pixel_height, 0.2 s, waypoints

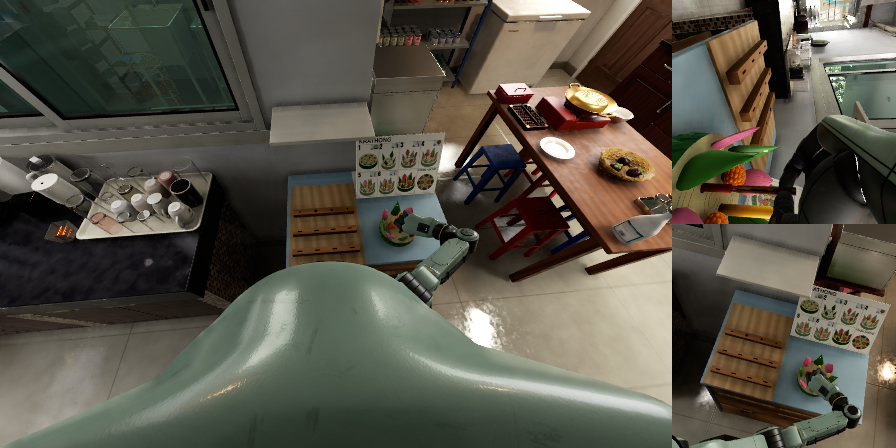R 291 818 502, -9 63 77, -98 -19 4, 0, tips 22 43 128, 25 65 131, 8 54 76, -14 51 68. Camera 952, 0 86 50, 100 0 0

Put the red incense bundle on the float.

R403219129500500500501t501506497i501494497m500500501r500500500
